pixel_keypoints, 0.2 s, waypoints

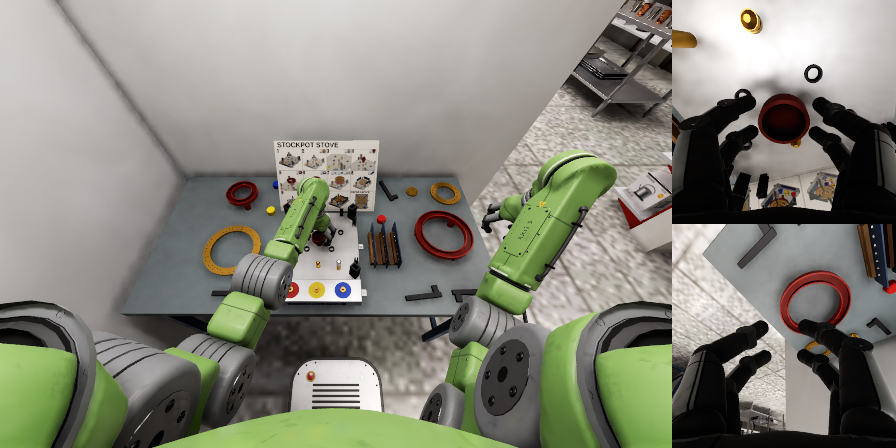R 448 11 631, 15 36 92, -83 -46 32, 30, tips 18 -23 146, 18 23 147, -18 23 147, -18 -23 147. L -66 49 883, 0 57 82, -94 -28 20, 58, tips 18 37 146, 18 -37 147, -18 -37 146, -18 37 146. Base. Head 0 55. Camera 833, 0 -57 -82

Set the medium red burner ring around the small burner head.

R689477500674512498651497502t500500501i500500500m500500500r500500500 L477483478468506482490517478t500500500i500500500m500500500r500501500 B500500500
